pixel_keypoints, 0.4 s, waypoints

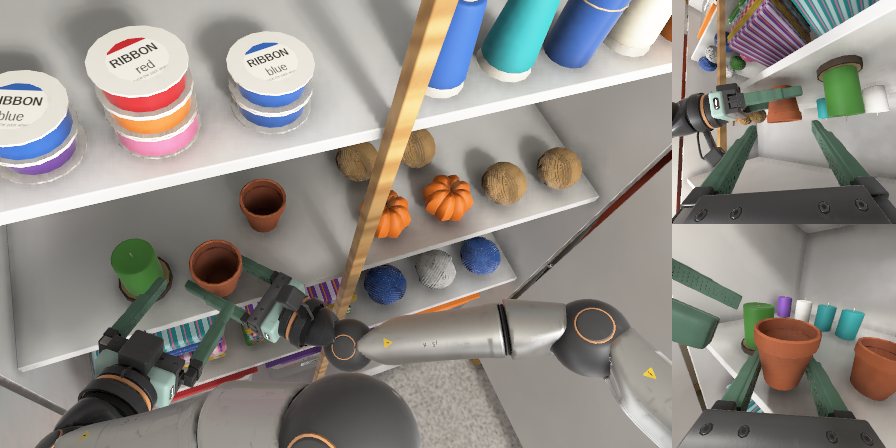R -182 66 730, -87 -40 29, 49 -73 47, 53. L -179 94 637, 23 -52 82, -95 -32 7, 80. Camera 1578, 11 -50 -86

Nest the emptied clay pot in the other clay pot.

R443624500359594503385543496 L344637618351533601419568602
